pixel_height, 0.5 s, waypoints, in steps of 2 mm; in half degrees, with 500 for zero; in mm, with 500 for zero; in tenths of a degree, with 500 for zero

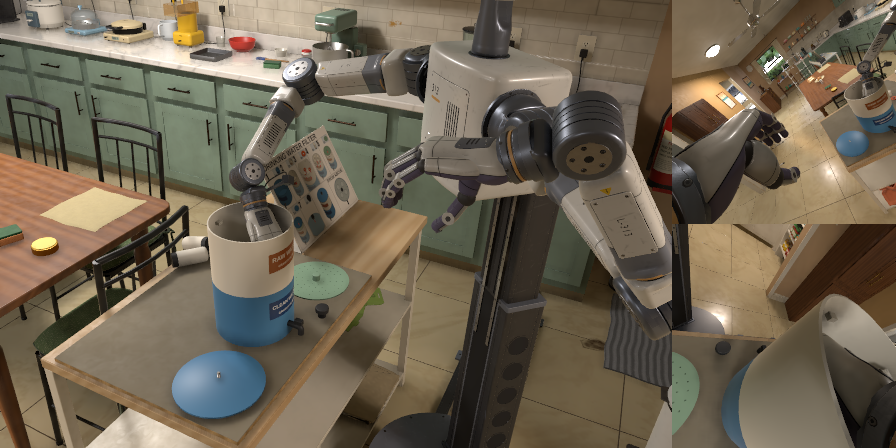R -134 790 1212, 1 100 0, 48 0 -87, 42, tips 15 18 125, 24 76 126, 6 75 125, -10 40 62, -22 41 56. L 115 343 661, -37 91 18, 82 41 -40, 50, tips 15 -14 125, 21 -79 125, 4 -79 125, -13 -80 121, -27 -82 110. Base. Camera 1776, 1 49 87, 100 -3 0

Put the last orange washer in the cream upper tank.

R272223548500500501501t500500500i500501500m500500500r500500502l501499504 L417207716500500500499t500500500i500500500m500500500r500500500l500500500 B500500500
